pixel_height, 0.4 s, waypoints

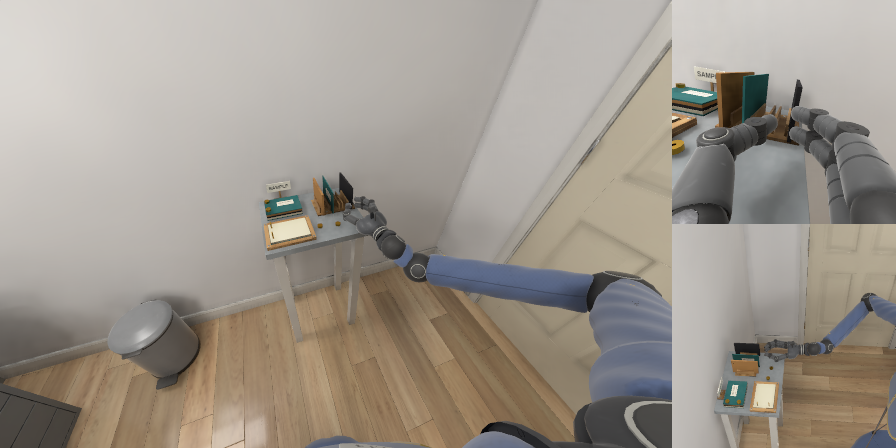R 69 523 729, -42 3 91, 90 -9 42, 16, tips 0 -20 176, 15 19 178, -15 19 179. Base. Camera 588, 0 65 76, 100 0 0

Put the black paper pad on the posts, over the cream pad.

R354204058499512511499i500500501m500500500 B500500500
